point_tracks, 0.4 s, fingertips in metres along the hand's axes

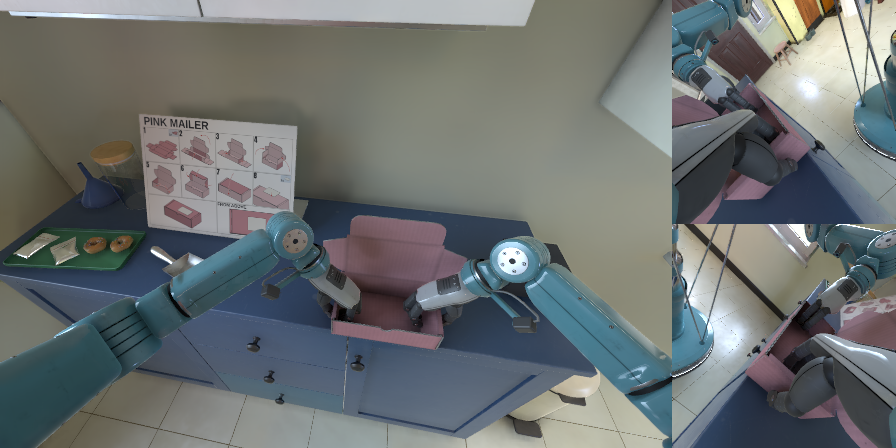R 193 199 573, 7 73 68, -99 -6 16, 25, tips 16 29 123, 21 68 125, 4 69 124. L 0 189 586, -10 70 71, -96 -24 11, 3, tips 16 -39 123, 21 -57 125, 5 -56 123. Base. Head 10 44. Camera 1361, 0 -72 -69
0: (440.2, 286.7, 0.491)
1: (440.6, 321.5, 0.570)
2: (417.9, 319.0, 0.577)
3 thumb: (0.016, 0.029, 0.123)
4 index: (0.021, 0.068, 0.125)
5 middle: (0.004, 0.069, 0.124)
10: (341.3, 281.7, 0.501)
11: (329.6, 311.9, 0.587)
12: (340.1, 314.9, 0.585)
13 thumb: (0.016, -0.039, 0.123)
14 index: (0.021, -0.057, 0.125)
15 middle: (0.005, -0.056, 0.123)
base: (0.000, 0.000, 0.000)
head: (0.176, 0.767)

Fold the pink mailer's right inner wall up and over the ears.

0: (441.3, 286.8, 0.492)
1: (437.5, 321.2, 0.571)
2: (424.9, 319.9, 0.575)
3 thumb: (0.016, 0.038, 0.121)
4 index: (0.020, 0.059, 0.123)
5 middle: (0.004, 0.064, 0.124)
10: (341.1, 283.1, 0.504)
11: (329.9, 313.1, 0.590)
12: (339.0, 315.8, 0.588)
13 thumb: (0.018, -0.074, 0.103)
14 index: (0.020, -0.035, 0.114)
15 middle: (0.005, -0.048, 0.119)
